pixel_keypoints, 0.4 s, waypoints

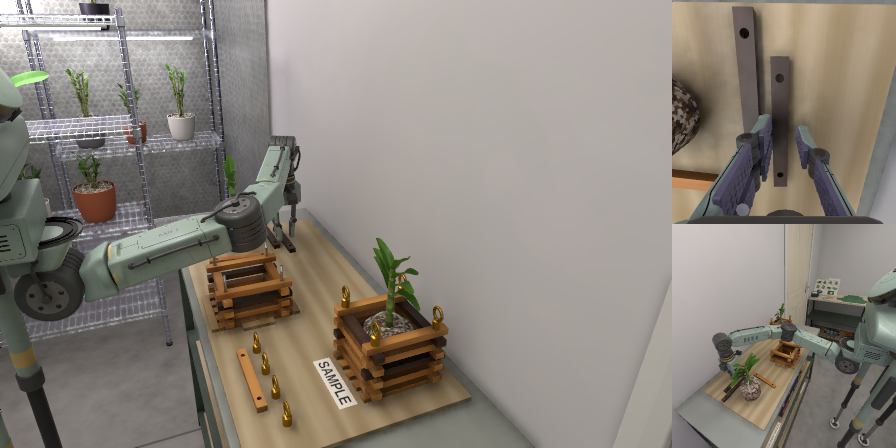R -147 21 1391, -1 91 41, 92 -15 37, 26. Base. Camera 1454, 2 -91 -41

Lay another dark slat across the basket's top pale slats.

R447455502441515503456512503 B500500500
